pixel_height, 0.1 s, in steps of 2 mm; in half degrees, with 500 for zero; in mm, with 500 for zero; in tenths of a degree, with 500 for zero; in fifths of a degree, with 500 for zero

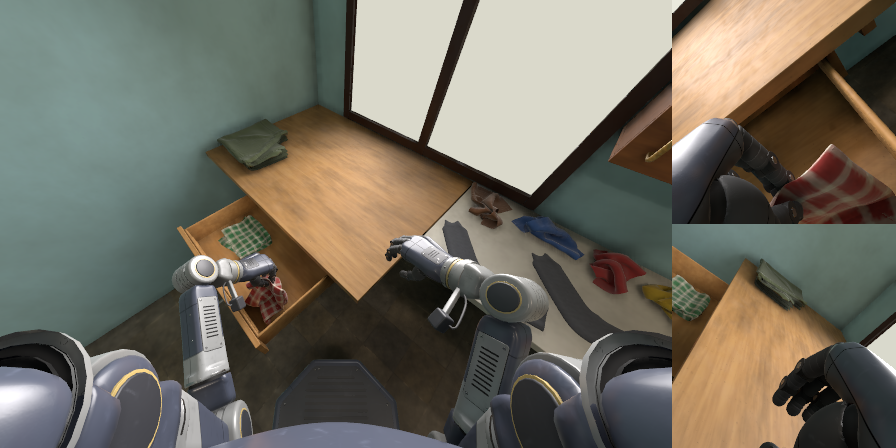R 149 485 254, -19 94 28, -54 -34 77, 31, tips 15 24 124, 21 70 125, 4 70 125, -13 70 121, -28 72 109. L -208 653 286, 2 100 2, -71 3 -70, 0, tips 15 -38 124, 21 -52 126, 8 -53 126, -13 -48 122, -28 -49 109. Base. Head 0 52. Camera 1408, 0 79 62, 100 0 0

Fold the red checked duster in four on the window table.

R397264461500500500501t500499500i500500500m500500500r500500500 L272280370500500500500t505464481i497523489m497512493r500501500l500499500
